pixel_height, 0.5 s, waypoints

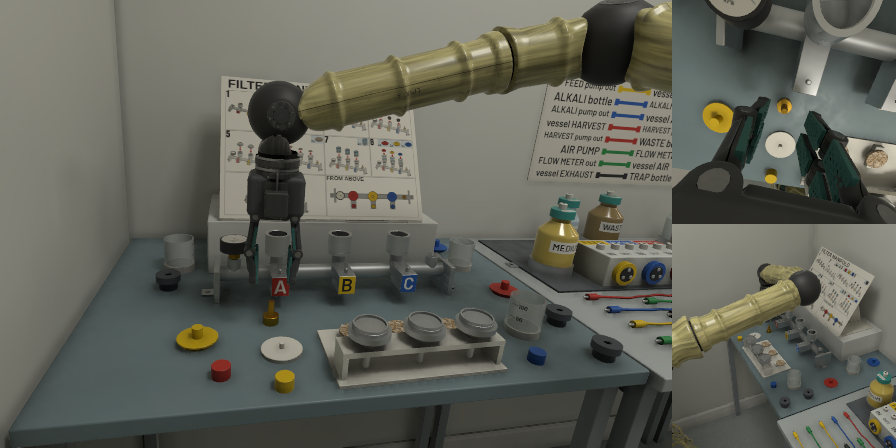R -76 265 611, -1 100 0, 99 0 14, 44. Camera 362, 2 29 96, 100 -8 0

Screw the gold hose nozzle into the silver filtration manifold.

R270308025500491500500
